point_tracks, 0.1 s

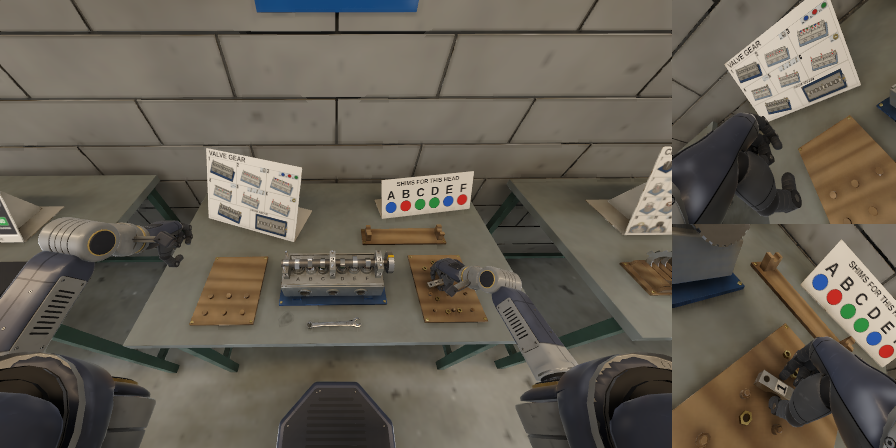R 348 200 772, -1 66 75, -30 -72 63, 14, tips 15 27 125, 15 67 125, 7 43 74, -10 40 66, -22 39 60. L -402 75 598, 0 66 76, 1 75 -66, 20, tips 17 -22 106, 17 -72 108, 6 -43 74, -10 -40 66, -22 -39 60. Base. Head 0 49. Camera 742, 0 -66 -75
0: (449.7, 262.6, 0.682)
1: (438.9, 285.3, 0.761)
2: (433.2, 276.7, 0.782)
3: (0.015, 0.027, 0.125)
4: (0.015, 0.067, 0.125)
5: (0.007, 0.043, 0.074)
6: (-0.010, 0.040, 0.066)
7: (-0.022, 0.039, 0.060)
10: (157.6, 221.4, 0.507)
11: (181.2, 257.6, 0.585)
12: (187.7, 245.0, 0.611)
13: (0.017, -0.022, 0.106)
14: (0.017, -0.072, 0.108)
15: (0.006, -0.043, 0.074)
16: (-0.010, -0.040, 0.066)
17: (-0.022, -0.039, 0.060)
base: (0.000, 0.000, 0.000)
head: (0.001, 0.851)

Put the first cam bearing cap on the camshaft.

0: (449.7, 262.5, 0.681)
1: (438.3, 284.3, 0.763)
2: (433.8, 277.5, 0.780)
3: (0.015, 0.032, 0.124)
4: (0.015, 0.062, 0.125)
5: (0.006, 0.043, 0.075)
7: (-0.021, 0.039, 0.060)
10: (157.6, 221.4, 0.507)
11: (181.2, 257.7, 0.585)
12: (187.8, 244.8, 0.611)
